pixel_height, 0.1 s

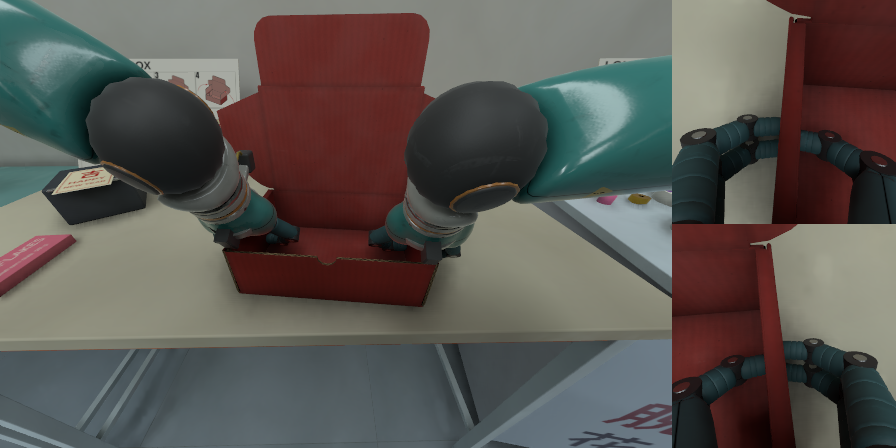R 122 231 267, 18 81 56, 98 -10 -17, 5, tips 0 -20 128, 12 3 131, -12 3 131. L -120 234 290, -2 83 56, 100 5 -5, 6, tips 0 16 128, 12 -8 130, -12 -8 131. Base. Head 0 35. Camera 246, 0 57 82, 100 0 0

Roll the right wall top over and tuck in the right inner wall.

R409253001502500498503t500498500i500502500m500502500 L264244000503500501503t500503500i500498500m500498500 B500500500
